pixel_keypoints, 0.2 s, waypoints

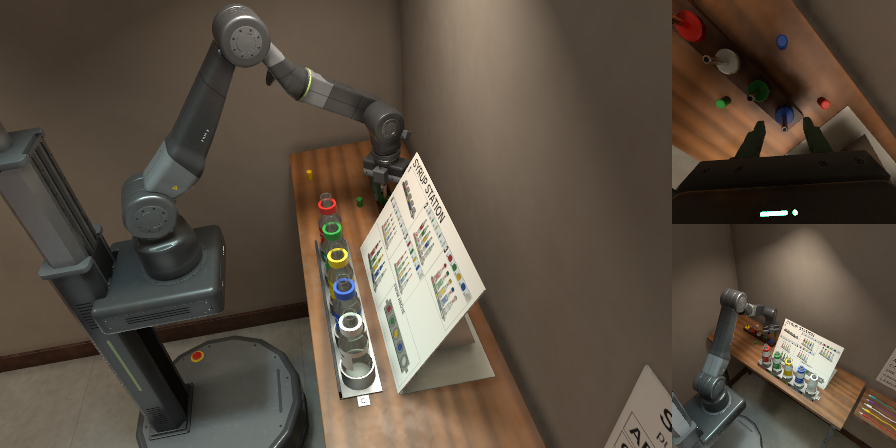R 138 -67 1307, 12 75 65, 84 27 -47, 54. Base. Camera 892, -11 -75 -65

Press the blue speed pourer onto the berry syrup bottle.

R550416515 B500500500
